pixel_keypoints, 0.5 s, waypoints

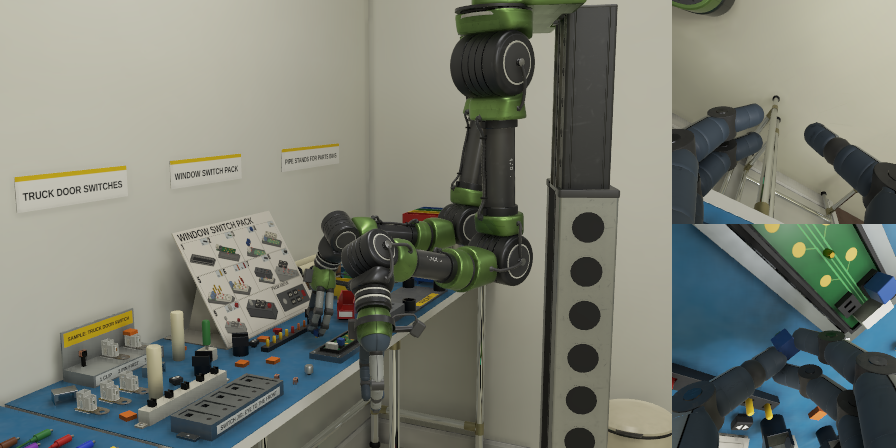R -48 242 1720, -14 97 -18, 36 -12 -92, 0, tips 0 -7 143, 12 14 148, -12 -2 142. L 63 285 1216, 1 99 16, 5 16 -99, 29, tips 0 24 145, 12 -23 146, -12 -23 146. Base. Camera 545, -1 -99 -16

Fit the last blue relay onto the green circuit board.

R479576489484653477488649478t500522488i500471485m500490495 L537651500t500500501i500500501m500500501
